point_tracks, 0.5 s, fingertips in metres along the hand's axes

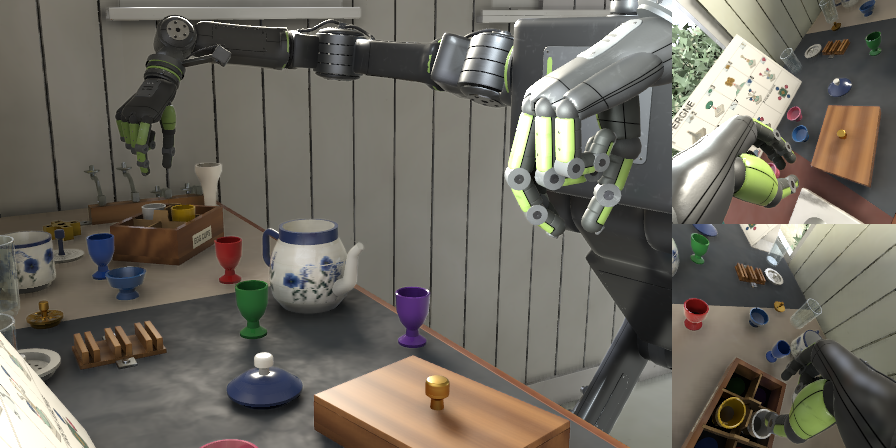R -296 -99 1265, 2 96 27, -37 26 -89, 28, tips 15 17 125, 15 76 125, 6 43 70, -10 40 61, -21 39 56. L 169 -7 549, 1 97 25, 100 0 -5, 13, tips 15 -33 125, 24 -60 125, 6 -61 126, -10 -40 66, -21 -39 60. Base. Camera 363, -1 -97 -25
0: (148.9, 89.1, 1.233)
1: (163.4, 160.3, 1.286)
2: (146.5, 165.7, 1.244)
3 thumb: (0.015, 0.017, 0.125)
4 index: (0.015, 0.076, 0.125)
5 middle: (0.006, 0.043, 0.070)
6 ring: (-0.010, 0.040, 0.061)
7 little: (-0.021, 0.039, 0.056)
10: (582.9, 40.0, 0.520)
11: (595.0, 212.8, 0.549)
12: (548.1, 212.8, 0.550)
13 thumb: (0.015, -0.033, 0.125)
14 index: (0.024, -0.060, 0.125)
15 middle: (0.006, -0.061, 0.126)
16 ring: (-0.010, -0.040, 0.066)
17 little: (-0.021, -0.039, 0.060)
base: (0.000, 0.000, 0.000)

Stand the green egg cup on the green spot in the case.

0: (168.9, 86.6, 1.127)
1: (187.9, 164.9, 1.175)
2: (161.9, 169.8, 1.141)
4 index: (0.015, 0.075, 0.125)
5 middle: (0.006, 0.043, 0.074)
6 ring: (-0.010, 0.040, 0.066)
7 little: (-0.022, 0.039, 0.059)
10: (583.0, 40.2, 0.520)
11: (594.9, 213.1, 0.549)
12: (548.0, 213.0, 0.550)
13 thumb: (0.015, -0.032, 0.125)
14 index: (0.024, -0.061, 0.125)
